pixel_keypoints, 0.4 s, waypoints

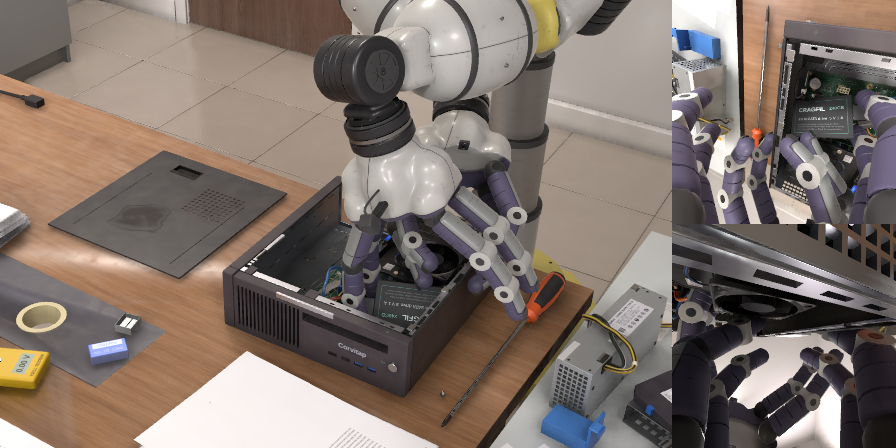R 162 61 1415, -9 89 -45, 99 10 -1, 47, tips 29 -37 235, 29 36 234, -29 38 235, -29 -37 234. L 140 96 1390, 33 84 43, -85 8 52, 202, tips 30 115 235, 29 -115 234, -29 -115 235, -29 116 234. Camera 930, 2 -84 -55

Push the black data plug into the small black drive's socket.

R618454501595565501634570501t500500499i500496499m500500500r500500500 L579496500530607500679606504t499497501m500500499r500498501
